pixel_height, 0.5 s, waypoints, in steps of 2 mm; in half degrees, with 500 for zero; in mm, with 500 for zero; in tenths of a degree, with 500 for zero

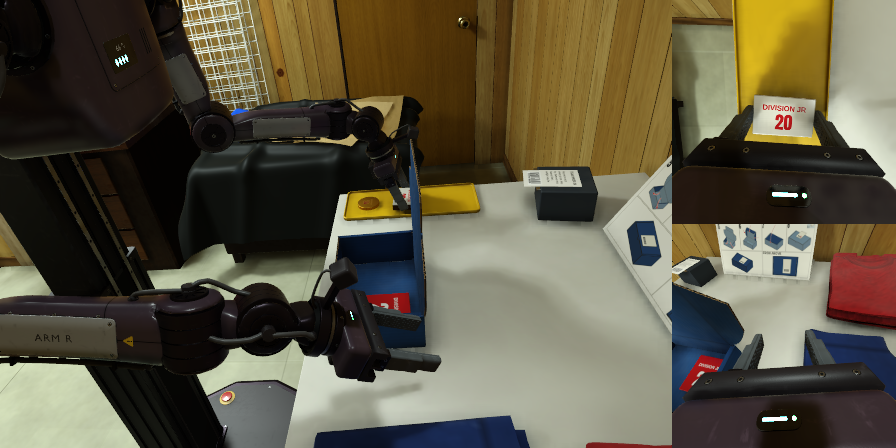R 40 456 406, 85 50 17, 19 0 -98, 60. L 86 581 995, 34 94 -7, -20 0 -98, 84. Base. Camera 1405, -8 54 84, 99 15 0

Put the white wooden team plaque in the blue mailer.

R418341475 L387183448500491500490
